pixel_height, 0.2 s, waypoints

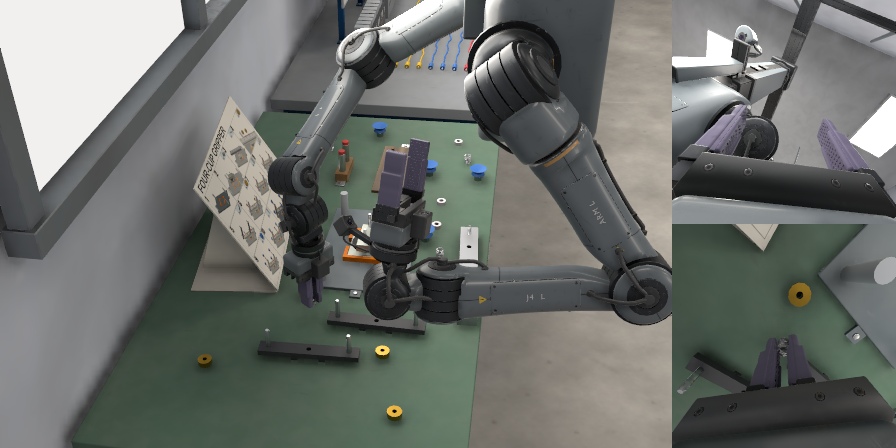R -96 1145 1416, 0 100 0, 73 0 68, 14. L 76 618 1075, 16 -95 28, -38 -32 -87, 94. Base. Camera 1191, -2 56 83, 100 4 0

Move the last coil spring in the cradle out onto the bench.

R311298042500500500486 L407153574500500500500 B500500500
